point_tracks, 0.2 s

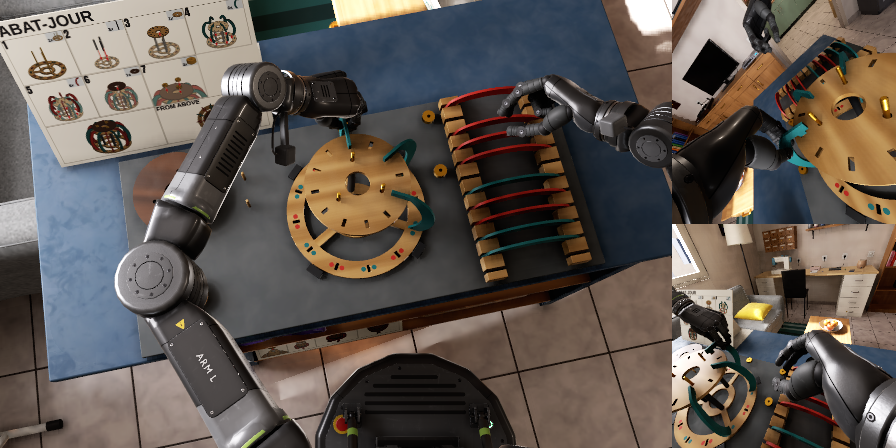R 276 -164 1004, -69 29 67, -24 -96 17, 16, tips 15 31 124, 24 62 125, 6 62 125, -10 41 66, -21 39 59. L 12 -170 1082, 12 17 98, -97 25 8, 0, tips 15 -41 124, 24 -55 126, 6 -56 125, -10 -43 56, -22 -41 51. Base. Camera 1165, -1 -27 -96
0: (582.9, 85.8, 0.924)
1: (514.1, 129.5, 1.001)
2: (507.5, 108.2, 1.007)
3: (0.015, 0.031, 0.124)
4: (0.024, 0.062, 0.125)
5: (0.006, 0.062, 0.125)
6: (-0.010, 0.041, 0.066)
7: (-0.021, 0.039, 0.059)
10: (333.0, 96.2, 0.964)
11: (336.1, 123.9, 1.082)
12: (347.6, 120.8, 1.081)
13: (0.015, -0.041, 0.124)
14: (0.024, -0.055, 0.126)
15: (0.006, -0.056, 0.125)
16: (-0.010, -0.043, 0.056)
17: (-0.022, -0.041, 0.051)
base: (0.000, 0.000, 0.000)

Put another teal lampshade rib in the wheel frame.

0: (582.9, 85.7, 0.924)
1: (514.1, 129.4, 1.001)
2: (507.5, 108.1, 1.007)
7: (-0.021, 0.040, 0.059)
10: (333.3, 97.0, 0.967)
11: (336.4, 124.5, 1.085)
12: (347.8, 121.4, 1.083)
13: (0.017, -0.057, 0.118)
14: (0.021, -0.044, 0.122)
15: (0.005, -0.048, 0.121)
16: (-0.011, -0.043, 0.056)
17: (-0.021, -0.041, 0.051)
